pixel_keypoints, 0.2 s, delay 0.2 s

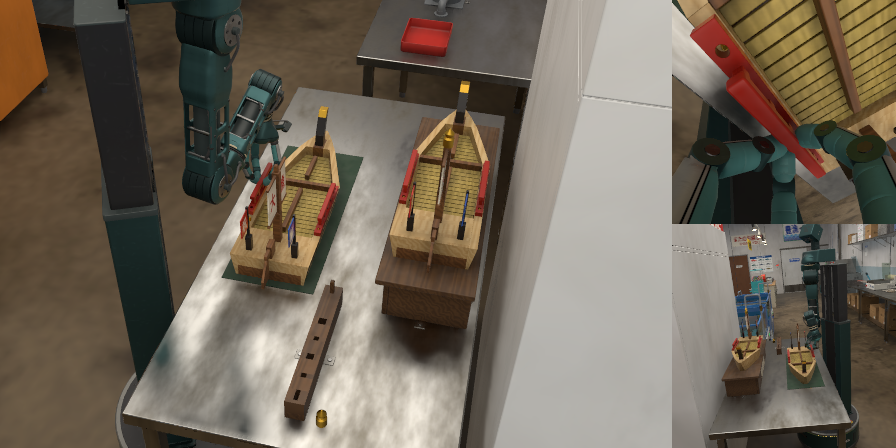R -189 -110 1961, -4 96 28, 28 28 -92, 5, tips 0 -6 148, 16 10 152, -6 4 148. Base. Camera 1294, 2 -77 -64

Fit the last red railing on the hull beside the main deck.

R420362500418432505422438495t500520485i463478469m528484475
